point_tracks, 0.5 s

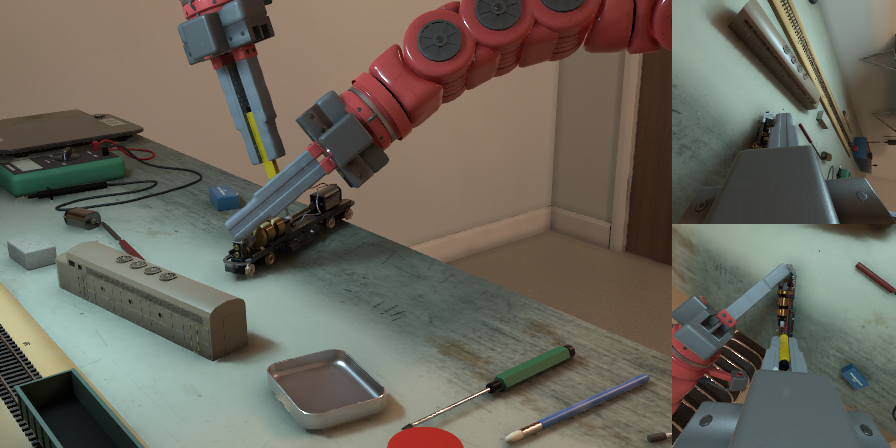R -69 -73 820, 31 94 16, -80 17 58, 10. L -84 1 752, -76 65 -7, -64 -76 -14, 0. Camera 1140, -3 -95 -32
0: (223.5, 27.5, 0.801)
1: (276.1, 144.7, 0.812)
2: (253.0, 151.3, 0.829)
10: (343.1, 137.3, 0.760)
11: (233.3, 215.2, 0.750)
12: (248.0, 232.3, 0.753)

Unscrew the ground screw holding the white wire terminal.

0: (223.3, 27.0, 0.801)
1: (272.3, 145.2, 0.814)
2: (256.5, 149.9, 0.826)
10: (342.7, 138.4, 0.760)
11: (233.3, 216.6, 0.751)
12: (248.0, 233.6, 0.754)
